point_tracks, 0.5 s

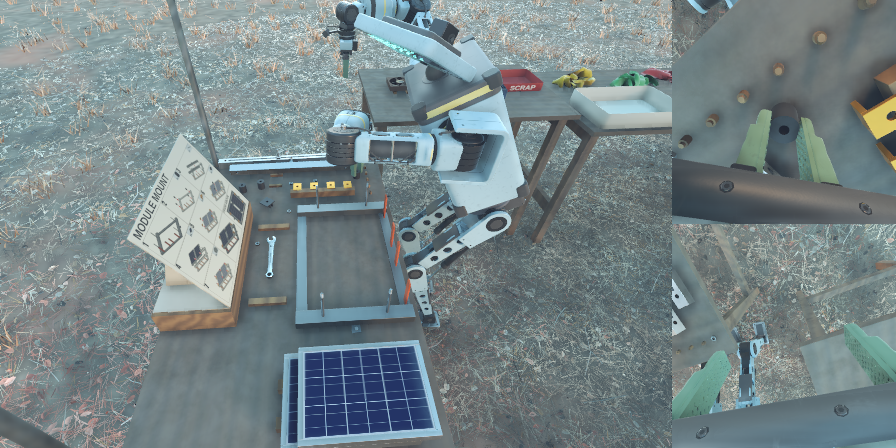R 43 -648 1492, 0 73 69, 5 -68 73, 110. L 82 -208 1409, 0 73 68, -72 47 -51, 25. Base. Camera 1643, 0 -73 -69
0: (345.7, 37.1, 1.409)
1: (344.7, 74.2, 1.444)
2: (345.7, 62.7, 1.539)
10: (357.1, 143.4, 1.327)
11: (351.8, 172.6, 1.397)
12: (359.7, 168.1, 1.420)
base: (0.000, 0.000, 0.000)

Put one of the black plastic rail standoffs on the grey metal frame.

10: (358.1, 133.7, 1.286)
11: (355.0, 163.0, 1.362)
12: (358.5, 161.0, 1.373)
